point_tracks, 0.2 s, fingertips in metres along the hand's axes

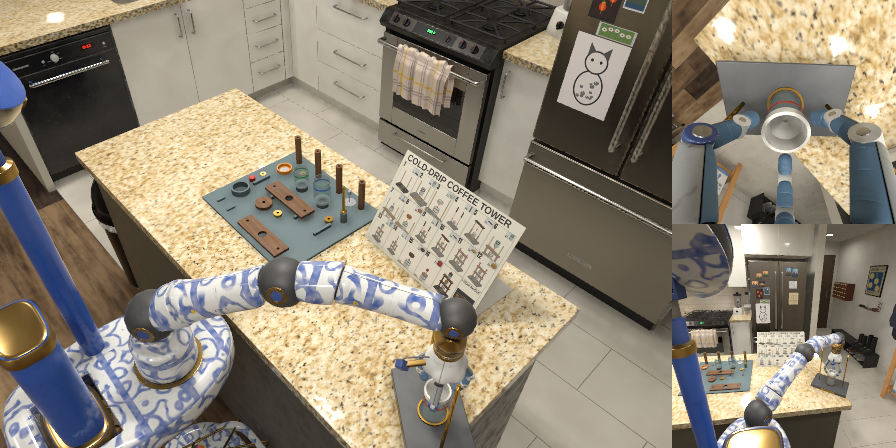R 219 353 1137, 1 73 69, 39 -64 67, 65, tips 0 -40 147, 36 20 147, -34 21 147. Base. Camera 1163, 0 -73 -68
0: (445.3, 357.3, 1.055)
1: (432.5, 405.7, 1.109)
2: (442.9, 372.1, 1.165)
3 thumb: (0.000, -0.040, 0.147)
4 index: (0.036, 0.020, 0.147)
5 middle: (-0.034, 0.021, 0.147)
base: (0.000, 0.000, 0.000)

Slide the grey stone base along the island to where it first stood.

0: (445.5, 354.9, 1.049)
1: (432.3, 404.5, 1.101)
2: (443.3, 369.1, 1.161)
3 thumb: (0.000, -0.043, 0.147)
4 index: (0.037, 0.021, 0.147)
5 middle: (-0.038, 0.022, 0.147)
